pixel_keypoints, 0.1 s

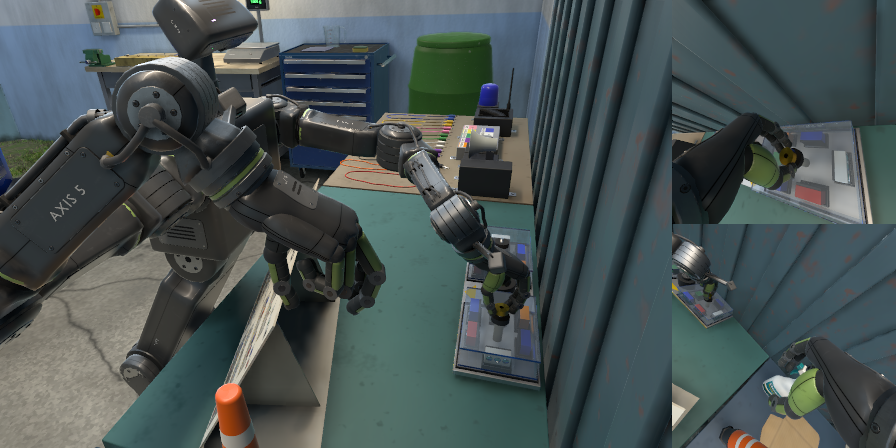R -13 70 455, 5 88 48, 100 -2 -7, 46, tips 15 16 124, 24 77 126, 6 77 125, -10 40 66, -21 39 59. L 308 154 865, 4 88 47, -96 16 -21, 21, tips 16 -29 124, 23 -65 125, 7 -64 125, -10 -40 63, -21 -39 57. Base. Camera 660, -5 -88 -48

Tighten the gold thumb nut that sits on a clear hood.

R477438500453606500519605500t500499500i500500500r500500500l500500500 L672540499657621507670623492t500489497i500505499m499507498r500500498l501499498 B500500500
